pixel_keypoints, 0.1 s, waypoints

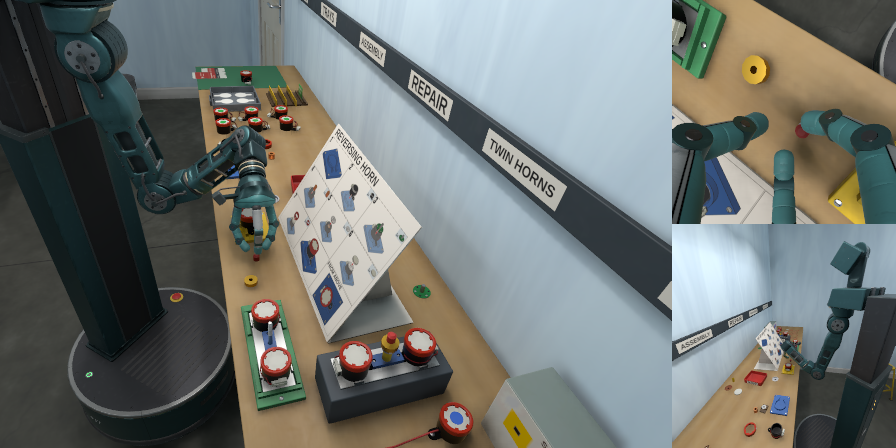R -183 49 962, 1 98 20, -30 -19 94, 32, tips 0 -24 153, 22 13 154, -21 12 154. Base. Camera 685, 8 -79 -60

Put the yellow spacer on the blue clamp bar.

R417445490422527487419518494t500500500i500501499m499501500 B500500500
